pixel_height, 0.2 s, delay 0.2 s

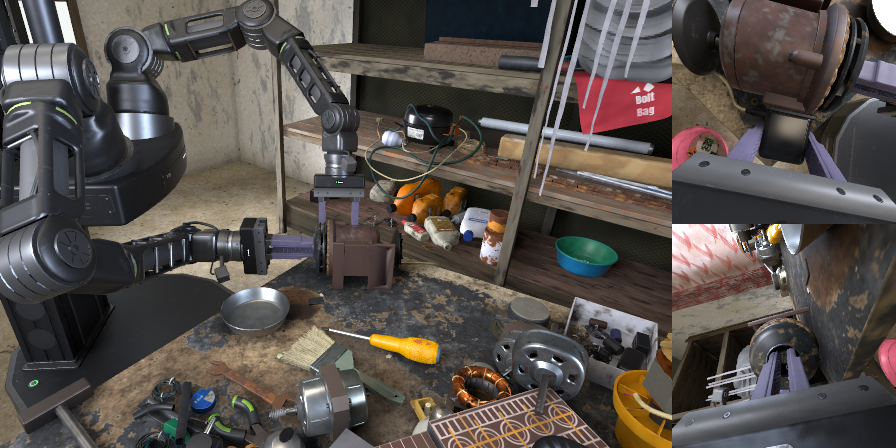R -37 438 752, 100 0 -2, 0 100 3, 13. L 14 466 847, 0 96 -27, -100 0 0, 58. Camera 496, 1 45 89, 100 -2 0

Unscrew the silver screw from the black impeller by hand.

R310246059593500498499 L335237029501504500490
